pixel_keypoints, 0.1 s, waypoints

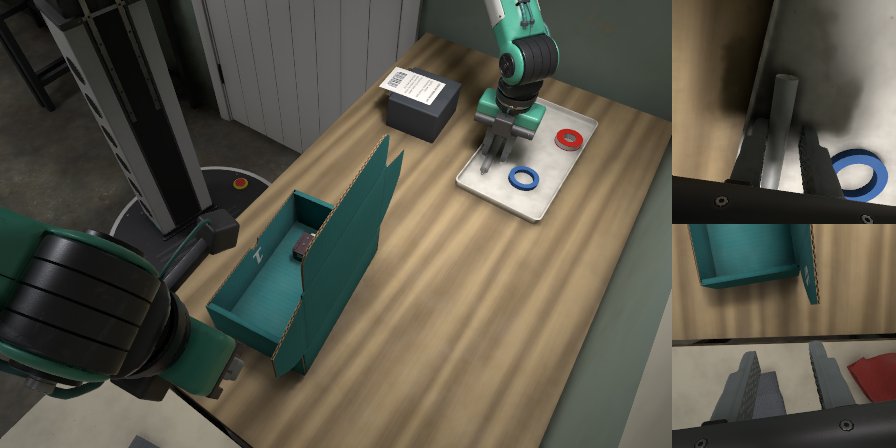R -123 130 483, 13 39 91, 89 36 -28, 41. L 315 -142 977, 0 60 80, 87 40 -30, 26. Base. Camera 1502, -1 -59 -81

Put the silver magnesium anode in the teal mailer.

R316663499 L674320501664395503650388498 B500500500
